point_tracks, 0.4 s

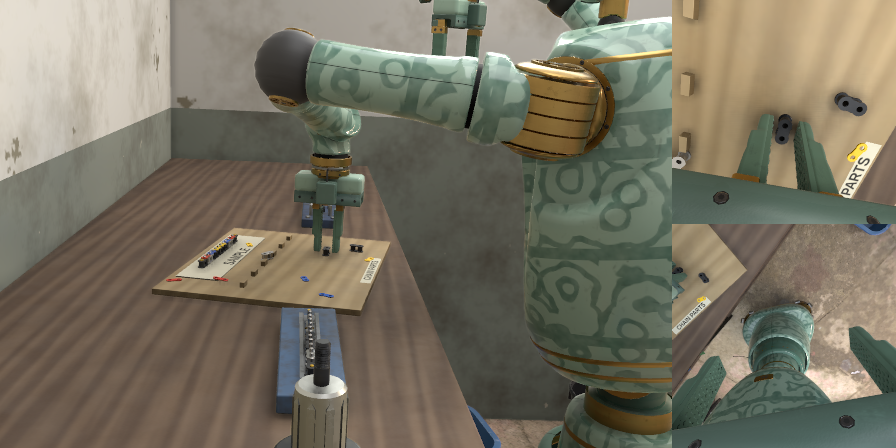R 210 -271 1317, -4 97 23, 59 -16 79, 110. L -15 34 1263, -5 97 23, 99 8 -13, 20. Camera 1205, 5 -97 -23
0: (459.4, -0.9, 1.289)
1: (436.0, 69.7, 1.265)
2: (470.1, 69.8, 1.368)
10: (329.3, 173.4, 1.235)
11: (337.6, 244.1, 1.260)
12: (314.2, 242.1, 1.266)

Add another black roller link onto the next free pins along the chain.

0: (459.3, -0.9, 1.289)
1: (435.9, 69.7, 1.265)
2: (470.1, 69.8, 1.368)
10: (329.0, 173.7, 1.235)
11: (333.8, 244.1, 1.262)
12: (317.4, 242.8, 1.265)
